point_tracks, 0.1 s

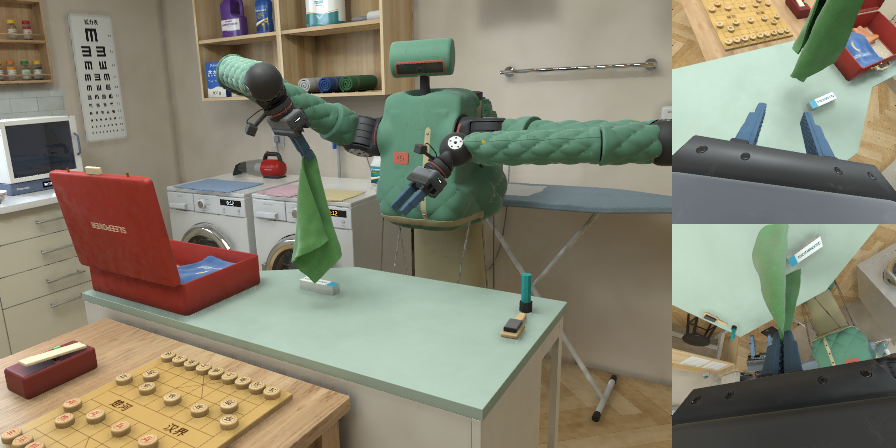R -70 -169 1428, 46 75 47, -55 -17 82, 3. L 166 -42 1480, -69 72 -6, -30 -21 93, 49. Base. Camera 1375, -5 -97 -24
0: (281.9, 113.3, 1.372)
1: (308.8, 154.7, 1.418)
2: (304.1, 154.0, 1.437)
10: (432.0, 173.1, 1.487)
11: (394.5, 204.2, 1.512)
12: (405.5, 209.2, 1.448)
base: (0.000, 0.000, 0.000)

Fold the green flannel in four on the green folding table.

0: (280.1, 113.5, 1.366)
1: (308.1, 155.4, 1.405)
2: (305.0, 154.6, 1.424)
10: (427.8, 174.4, 1.492)
11: (390.6, 205.8, 1.509)
12: (403.1, 210.4, 1.446)
